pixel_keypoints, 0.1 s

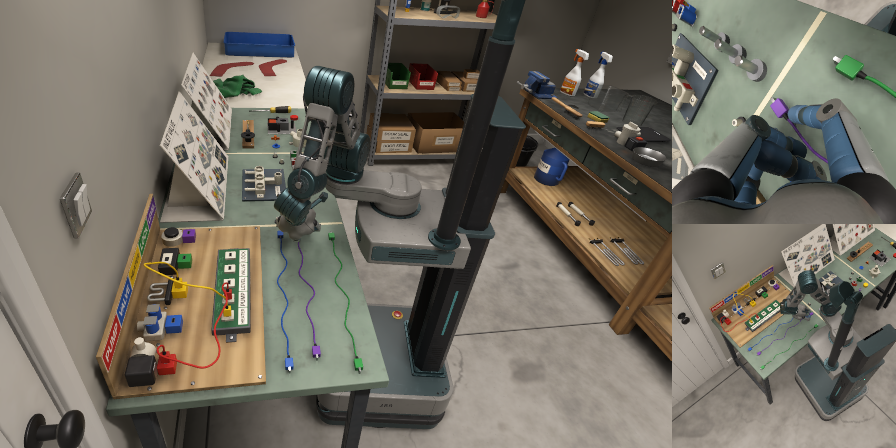R -111 14 1313, -2 23 97, -10 97 -23, 0, tips 0 21 128, 20 0 158, 0 -19 96, -20 0 158. Base. Camera 834, 8 -80 -59

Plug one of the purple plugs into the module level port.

R460493512464501512463514510t500507493i500500500m500495503r501500499
